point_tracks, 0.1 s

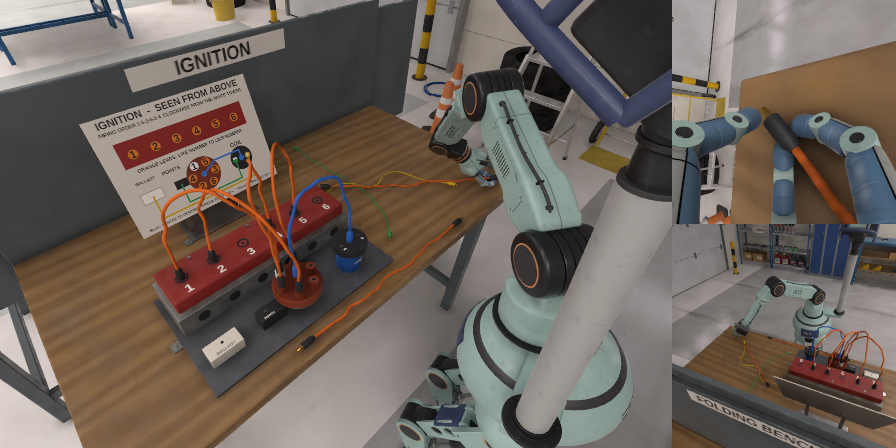R 532 -159 1265, 80 40 45, -60 60 53, 25, tips 0 -30 147, 14 8 147, -13 7 146. Base. Camera 1621, 1 -72 -69
0: (469.3, 159.1, 1.212)
1: (497.3, 171.6, 1.254)
2: (486.5, 180.5, 1.277)
3: (0.000, -0.030, 0.147)
4: (0.014, 0.008, 0.147)
5: (-0.013, 0.007, 0.146)
base: (0.000, 0.000, 0.000)

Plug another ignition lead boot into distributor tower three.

0: (465.1, 163.1, 1.221)
1: (496.1, 171.4, 1.253)
2: (487.2, 180.4, 1.277)
4: (0.012, 0.008, 0.146)
5: (-0.010, 0.007, 0.145)
